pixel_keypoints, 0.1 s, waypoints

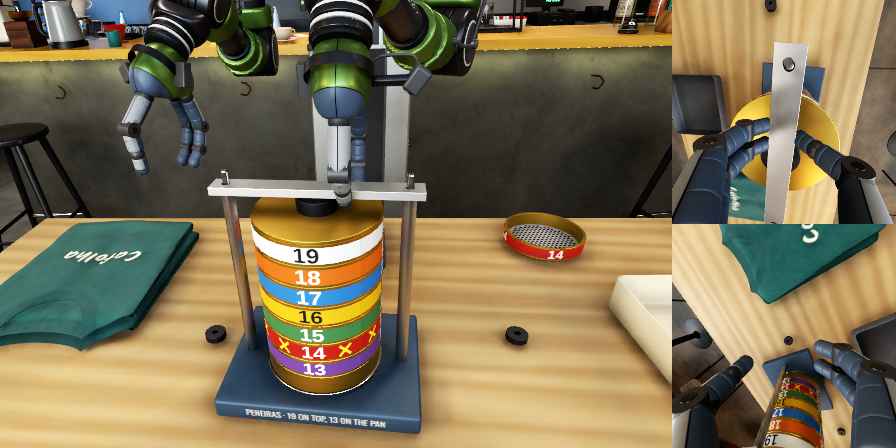R -241 -92 623, -7 95 31, 45 -25 85, 66, tips 0 -43 146, 12 40 147, -12 41 147. L 11 -42 483, 5 83 56, -12 56 -82, 21, tips 0 18 144, 12 -21 146, -12 -21 147. Base. Camera 485, -3 -88 -48

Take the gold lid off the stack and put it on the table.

R327270501305410497354397504t500500500i500500500m500500500 L506275499508450511510433486t500470483i500528488m500529486 B500500500
